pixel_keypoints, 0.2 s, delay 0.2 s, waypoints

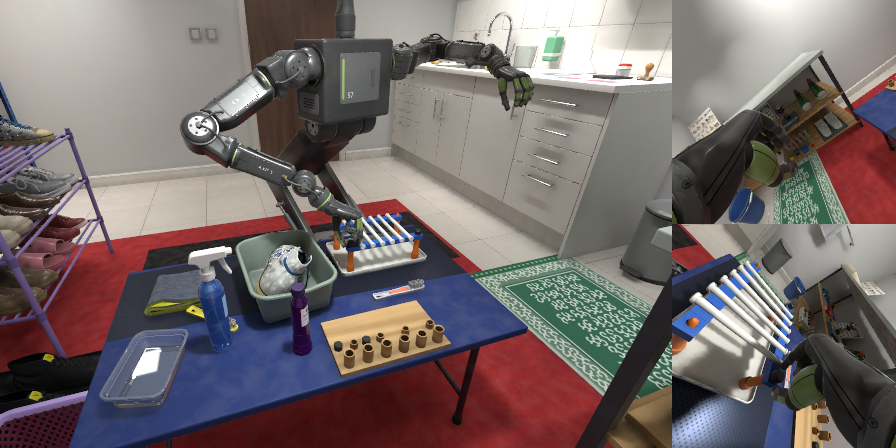R 45 51 1010, 17 96 24, 97 -20 13, 17, tips 14 25 124, 15 69 125, 7 44 69, -10 41 61, -21 40 55. L 585 -396 1136, 12 99 10, -24 -7 97, 30, tips 15 -24 124, 21 -69 126, 4 -70 125, -13 -71 121, -27 -72 110. Base. Camera 631, 0 -88 -47

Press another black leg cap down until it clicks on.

R508465499509525500519522499t500501500i500501500m499500502r500499503l500500502 L672265500668325504681317496t500500500i500500499m500500499l500500500 B500500500
